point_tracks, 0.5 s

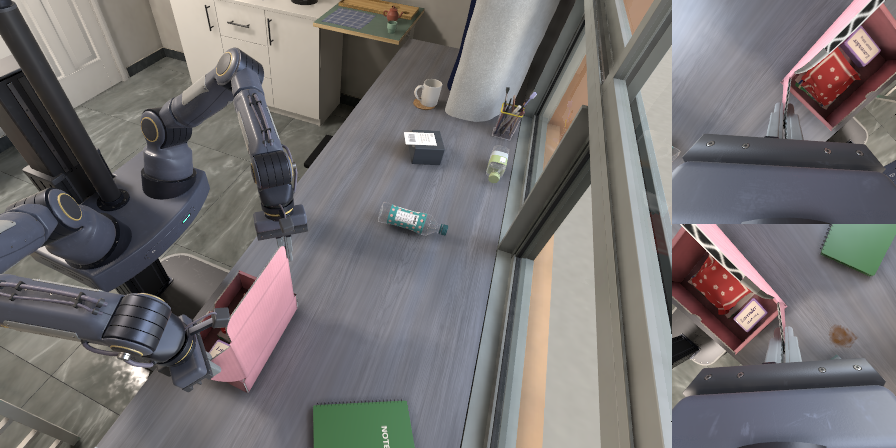R -232 269 696, 20 58 79, 48 65 -59, 3. L -117 75 871, 5 82 57, -97 18 -17, 3. Base. Camera 891, 4 -66 -75
0: (177.4, 346.3, 0.601)
1: (209.9, 361.0, 0.703)
2: (213.3, 371.5, 0.689)
10: (278.3, 212.0, 0.804)
11: (280.7, 255.7, 0.870)
12: (290.3, 253.9, 0.873)
base: (0.000, 0.000, 0.000)

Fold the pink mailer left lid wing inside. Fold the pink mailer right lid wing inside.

0: (172.8, 329.7, 0.623)
1: (209.5, 351.1, 0.718)
2: (208.3, 362.8, 0.702)
10: (262.6, 215.8, 0.801)
11: (272.7, 259.7, 0.865)
12: (281.3, 255.0, 0.874)
